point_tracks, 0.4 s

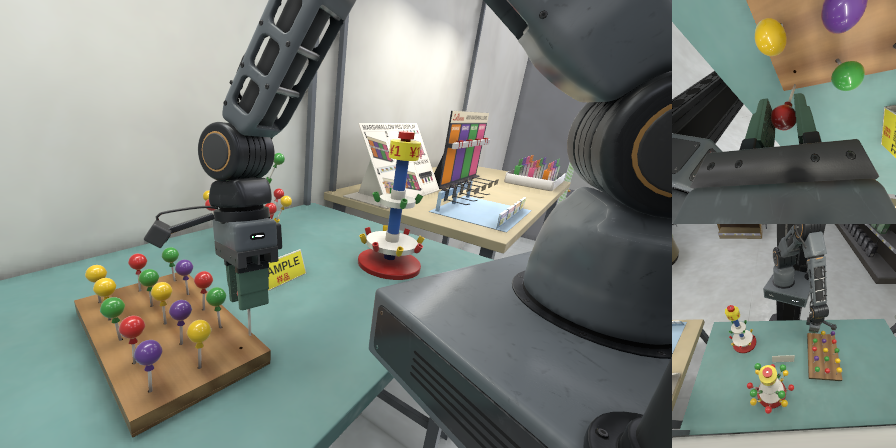R -119 95 472, 3 99 16, -57 -11 82, 27. Base. Camera 365, 7 -94 -34
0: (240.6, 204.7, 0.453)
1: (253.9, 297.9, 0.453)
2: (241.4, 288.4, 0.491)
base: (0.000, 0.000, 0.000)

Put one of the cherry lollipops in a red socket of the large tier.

0: (309.5, 183.0, 0.502)
1: (314.0, 267.0, 0.507)
2: (301.1, 259.4, 0.541)
